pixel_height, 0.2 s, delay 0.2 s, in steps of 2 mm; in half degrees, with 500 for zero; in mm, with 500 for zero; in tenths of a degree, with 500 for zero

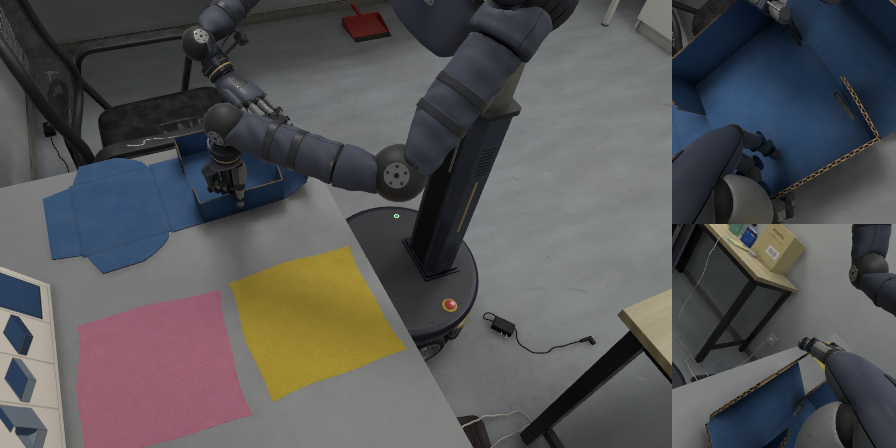R -130 767 914, 25 95 -20, 74 -32 -59, 96, tips 16 -14 121, 26 138 104, 3 146 108, -18 145 98, -35 112 97. L -154 795 706, 20 91 -37, 44 -42 -79, 12, tips 13 -46 122, 15 -102 124, 6 -44 74, -10 -40 66, -22 -39 60. Base. Camera 1633, 4 77 64, 100 -6 0

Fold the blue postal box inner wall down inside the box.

R259126433499501498500t500503501i501503497m500505496r500500500l499502497 L241204416497500498497t501494498i500497500m500500500r500500500l501500499 B500500500
